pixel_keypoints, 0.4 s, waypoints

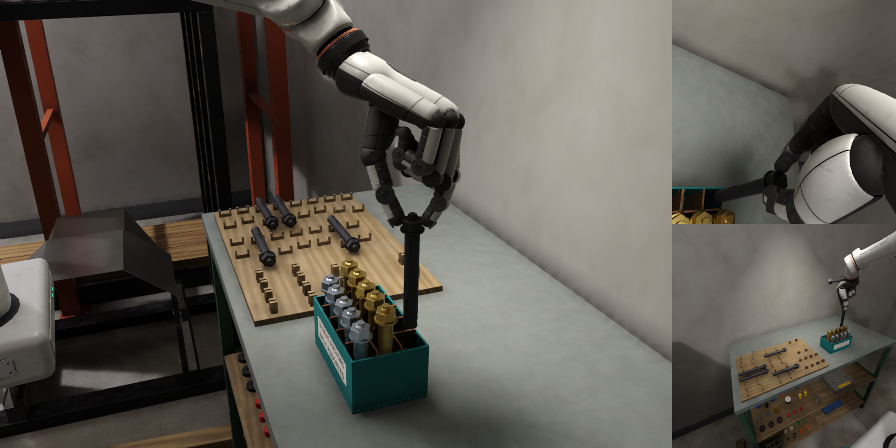R 95 -14 755, 1 98 19, 98 3 -21, 8, tips 22 45 176, 22 85 177, 9 64 89, -15 61 80, -31 60 72. Base. Camera 553, -3 -92 -40

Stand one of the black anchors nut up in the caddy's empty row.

R576400530567542528583543531t501512497i502488496m500499500r500500500l501499500 B500500500
